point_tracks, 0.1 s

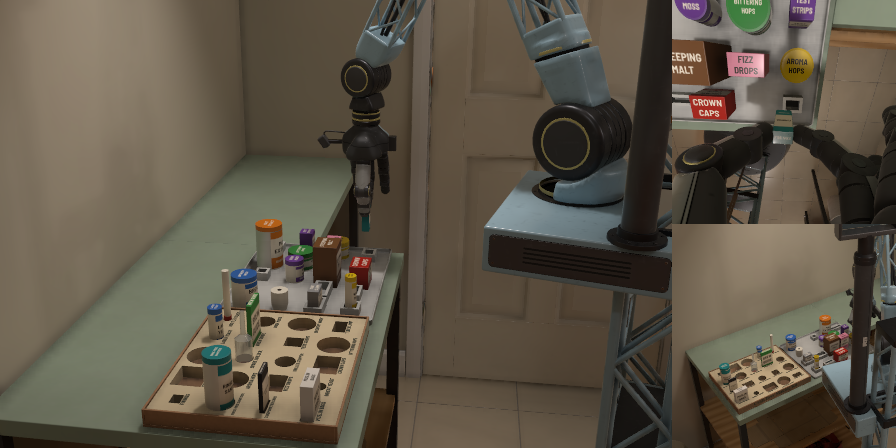R 65 -46 1791, 1 94 35, 17 -34 92, 17, tips 0 -22 175, 30 108 170, 0 18 178, -30 108 170. Camera 717, -1 -94 -34
0: (365.0, 148.6, 1.749)
1: (363.7, 204.7, 1.774)
2: (366.0, 199.3, 1.807)
3: (0.000, -0.022, 0.175)
4: (0.030, 0.108, 0.170)
5: (0.000, 0.018, 0.178)
6: (-0.030, 0.108, 0.170)

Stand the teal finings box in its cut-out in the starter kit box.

0: (352.9, 138.4, 1.692)
1: (352.5, 195.4, 1.723)
2: (353.9, 192.2, 1.744)
3: (0.000, -0.015, 0.173)
4: (0.030, 0.102, 0.173)
5: (0.000, 0.005, 0.173)
6: (-0.030, 0.102, 0.173)
